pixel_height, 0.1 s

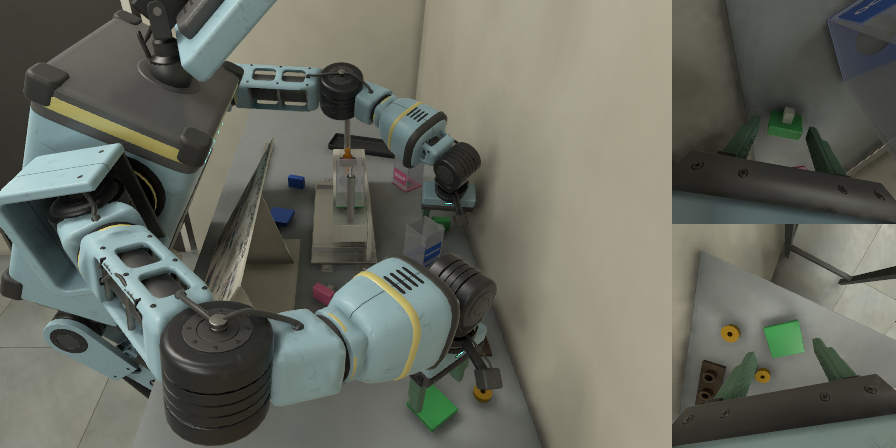R 151 625 414, 0 100 0, -80 0 -59, 78. L 247 661 889, 4 93 37, -99 0 11, 64. Base. Camera 690, 0 60 80, 100 0 0

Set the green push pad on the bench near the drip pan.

L440220025500500500500 B500500500
